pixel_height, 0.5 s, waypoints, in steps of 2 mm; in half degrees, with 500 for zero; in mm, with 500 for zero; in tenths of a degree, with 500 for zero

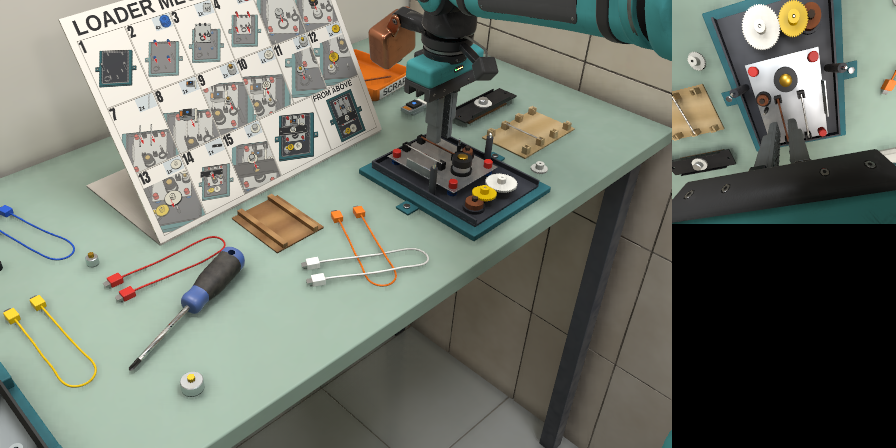R 148 549 945, 0 100 0, -74 0 -67, 13. Base. Camera 1460, 0 61 80, 100 0 0

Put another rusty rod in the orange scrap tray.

R438140447501500501500 B500500500
